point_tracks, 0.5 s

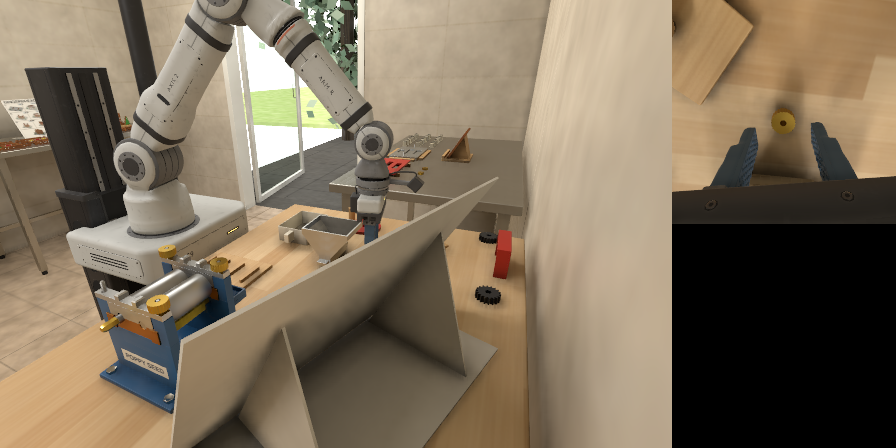R 78 44 772, 2 92 39, -23 39 -89, 48. Base. Camera 1245, -2 -92 -39
0: (371.9, 190.8, 0.725)
1: (372.6, 236.6, 0.803)
2: (368.3, 250.1, 0.742)
base: (0.000, 0.000, 0.000)

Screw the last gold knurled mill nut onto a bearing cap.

0: (372.6, 205.3, 0.738)
1: (373.2, 249.0, 0.815)
2: (369.0, 263.3, 0.755)
